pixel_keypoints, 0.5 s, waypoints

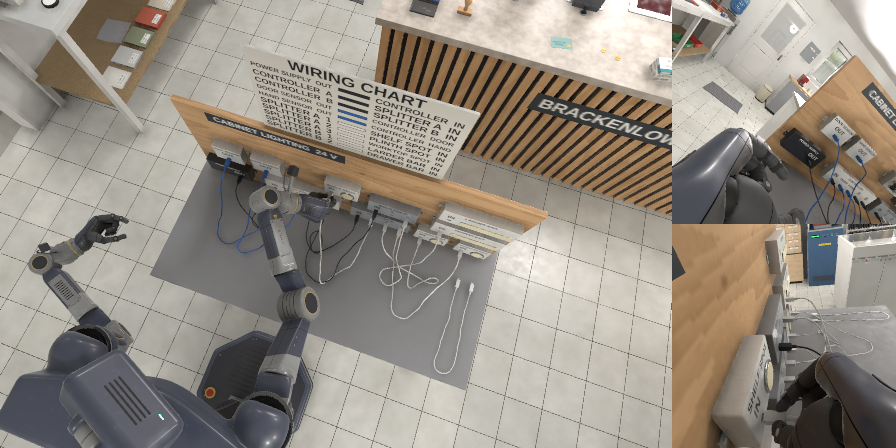R -24 -84 1276, 32 -32 89, 85 52 -12, 0, tips 12 37 123, 16 58 125, 7 45 62, -10 43 56, -22 42 51. L -663 15 1278, 99 3 15, 2 95 -31, 19, tips 15 -23 124, 15 -71 125, 6 -43 74, -10 -40 66, -21 -39 60. Base. Camera 1402, 0 -31 -95

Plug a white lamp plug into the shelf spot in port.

R478473505490453504495458504t509525489i506471485m500500500r500500500l501499500 L246503501287512502289498500t500500500i500500500m500500500r500500499l500500500 B500500500
